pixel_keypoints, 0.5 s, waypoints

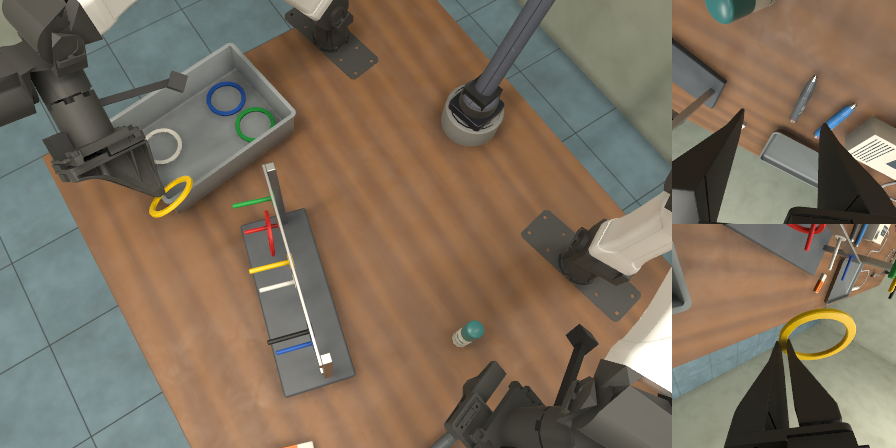R -240 -48 725, 33 86 38, 68 7 -73, 7. L 194 230 681, -39 32 86, 64 77 1, 75. Camera 845, 1 -34 -94

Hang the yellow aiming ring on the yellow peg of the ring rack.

R293424468352543422358537425
